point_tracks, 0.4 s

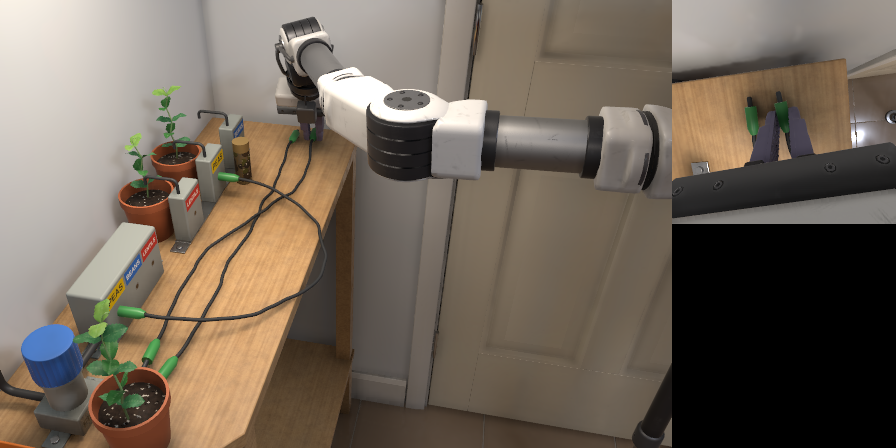R -42 -171 1224, 4 53 85, 99 7 -10, 13. Camera 626, 0 -80 -60
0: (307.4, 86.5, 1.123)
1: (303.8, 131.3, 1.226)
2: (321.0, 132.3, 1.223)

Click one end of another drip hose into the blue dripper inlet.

0: (308.8, 78.2, 1.088)
1: (298.1, 126.0, 1.187)
2: (308.9, 124.5, 1.192)
